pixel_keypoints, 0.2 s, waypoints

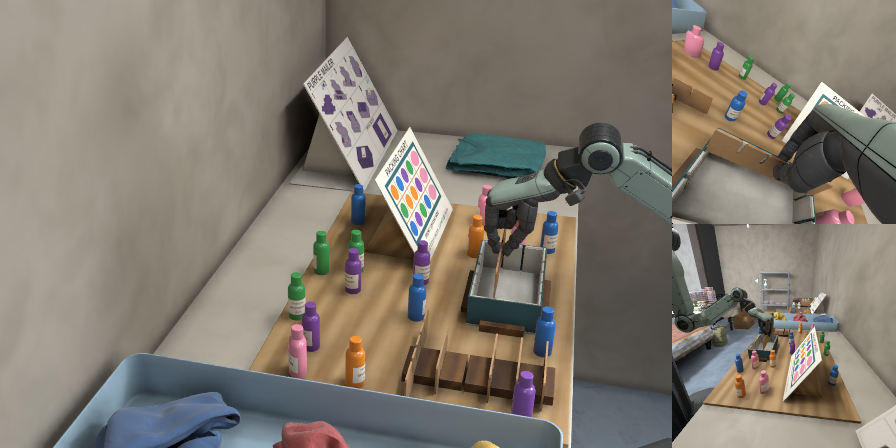R 312 41 1619, -10 86 50, -90 -29 32, 0, tips 20 48 148, 22 64 150, 8 54 76, -14 52 67. Base. Camera 908, 0 -89 -46

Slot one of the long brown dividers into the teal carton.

R677450501t501511496i502489496m500500500r500500500 B500500500
